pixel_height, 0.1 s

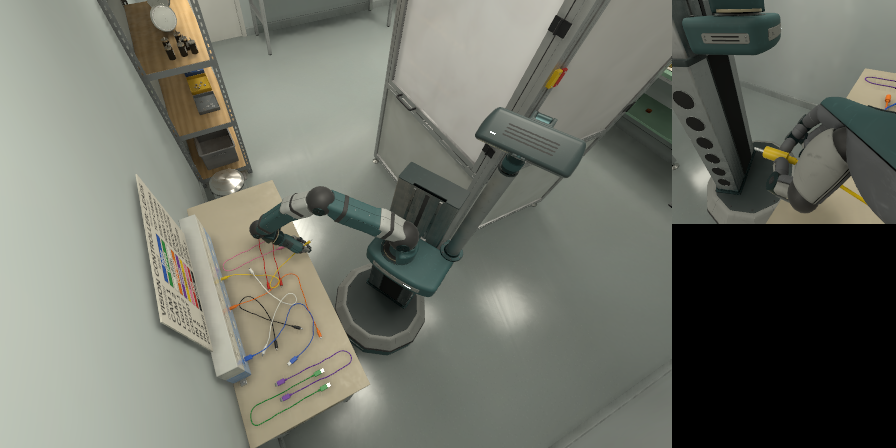R -119 1211 668, 50 75 43, 65 0 -76, 2, tips 18 35 105, 19 57 108, 6 45 63. Base. Camera 1283, 1 84 54, 100 -1 0

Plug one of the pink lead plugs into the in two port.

R311240086502506500498t501503499i501494497m500499501 B500500500
